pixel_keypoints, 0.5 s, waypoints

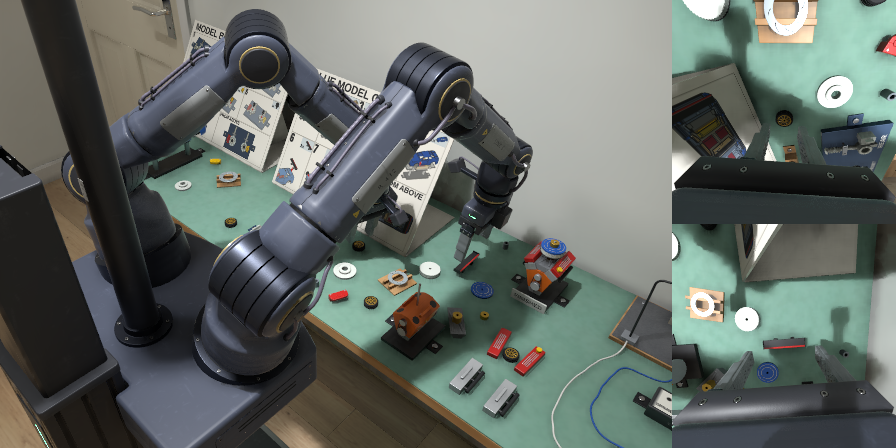R 278 39 1149, -10 73 68, 66 -46 59, 88. L 51 20 1216, -14 62 77, -86 31 -40, 39. Base. Camera 807, 1 -79 -62

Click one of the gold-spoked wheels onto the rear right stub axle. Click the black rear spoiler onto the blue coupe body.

R649472513618556512645519511 L533457500 B500500500
